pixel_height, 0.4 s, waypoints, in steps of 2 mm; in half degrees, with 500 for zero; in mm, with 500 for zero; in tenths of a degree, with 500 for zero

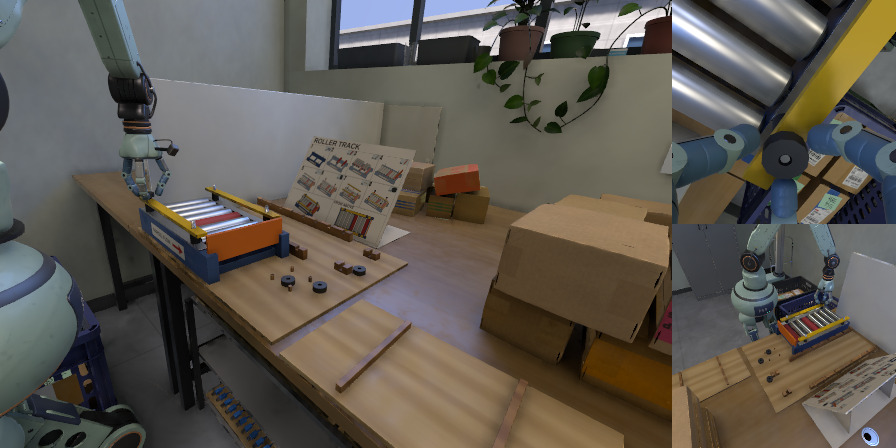R -483 231 796, 1 100 -1, -64 0 -77, 35, tips 0 -26 146, 22 13 146, -22 13 146. Base. Camera 1108, 2 34 94, 100 -6 0

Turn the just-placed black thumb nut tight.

R146191438500421501491t500505500i496498500m504498500 B500500500
